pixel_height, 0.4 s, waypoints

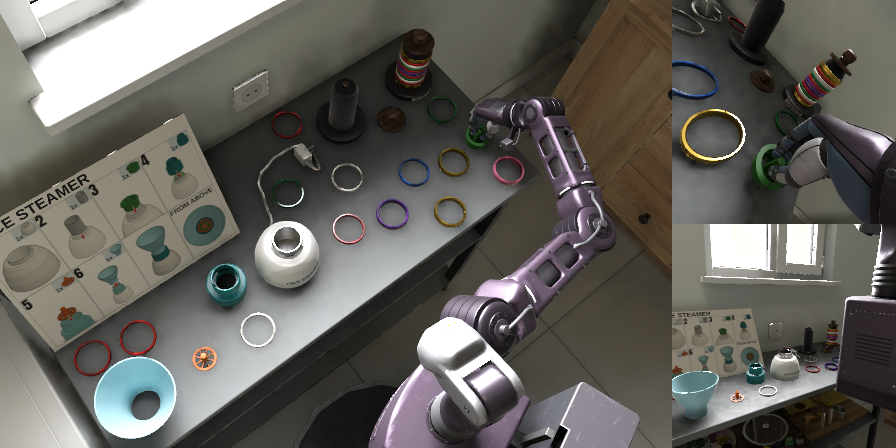R 405 1267 790, 0 100 -1, -67 0 74, 10, tips 13 27 105, 20 48 106, 5 51 105, -8 33 56, -18 33 50. Base. Camera 1306, 6 91 40, 100 -7 0

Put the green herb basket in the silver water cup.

R478131039500500500490t500507498i499493499m500496499r500500499l500500500 B500500500
